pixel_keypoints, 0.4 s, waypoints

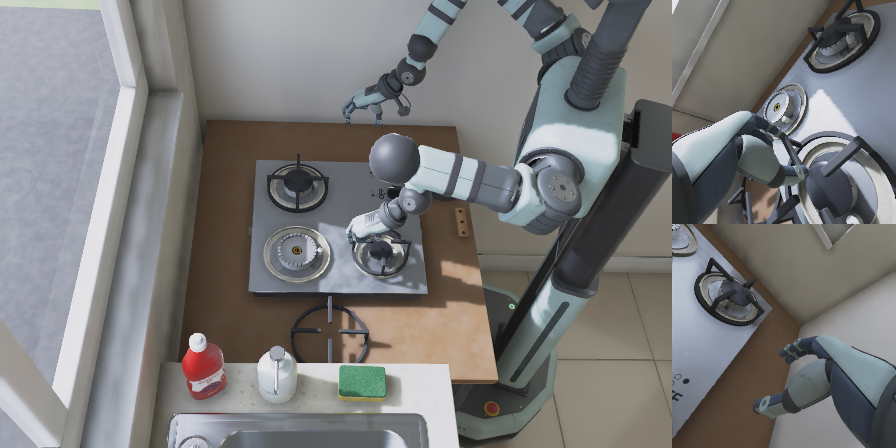R 69 -265 1751, -7 58 81, -99 -15 3, 65, tips 13 1 105, 20 78 105, 5 79 105, -9 34 55. L 65 38 1589, -4 58 82, 100 0 5, 28, tips 13 -12 104, 13 -68 105, 5 -38 52, -8 -36 47. Base. Camera 1429, 6 -58 -81

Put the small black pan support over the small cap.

R531294500543349500509342500t500500500i500500500m500500500r500500500 L530479503534524502519524503t502478495i502522496m500500500r500501501 B500500500
